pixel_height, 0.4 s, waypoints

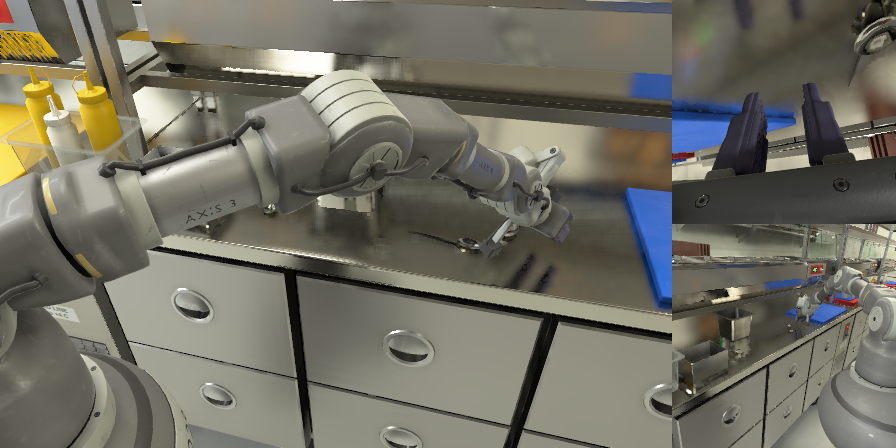R 358 566 720, 56 70 45, -63 0 78, 30. Camera 609, -2 60 80, 100 3 0

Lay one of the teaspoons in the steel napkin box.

R515210041495492506500
